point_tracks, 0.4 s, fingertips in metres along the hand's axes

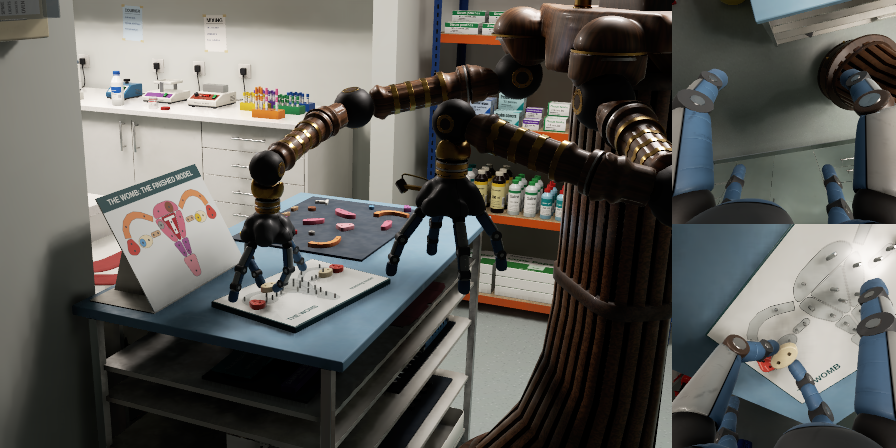R -161 142 2007, -1 96 28, 81 17 -56, 26, tips 0 -23 179, 131 0 170, 0 23 179, -125 0 172. L 216 81 1625, -1 96 29, -16 -28 95, 195, tips 0 110 179, 110 0 179, 0 -110 179, -110 0 179. Base. Camera 774, 1 -96 -29
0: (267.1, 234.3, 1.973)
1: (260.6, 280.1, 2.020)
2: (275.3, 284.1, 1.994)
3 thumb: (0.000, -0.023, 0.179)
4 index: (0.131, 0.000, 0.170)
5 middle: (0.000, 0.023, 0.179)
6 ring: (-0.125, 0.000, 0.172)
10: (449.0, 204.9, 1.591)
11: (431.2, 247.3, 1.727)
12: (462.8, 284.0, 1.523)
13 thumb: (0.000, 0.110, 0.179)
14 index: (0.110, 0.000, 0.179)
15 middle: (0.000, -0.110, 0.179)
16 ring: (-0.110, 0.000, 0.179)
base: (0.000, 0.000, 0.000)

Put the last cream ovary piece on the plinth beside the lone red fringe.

0: (267.6, 234.7, 1.974)
1: (263.4, 281.0, 2.017)
2: (273.3, 283.8, 1.999)
3 thumb: (0.000, -0.018, 0.177)
4 index: (0.132, 0.000, 0.169)
5 middle: (0.000, 0.018, 0.177)
6 ring: (-0.125, 0.000, 0.173)
10: (449.1, 205.0, 1.591)
11: (431.3, 247.4, 1.727)
12: (462.8, 284.1, 1.523)
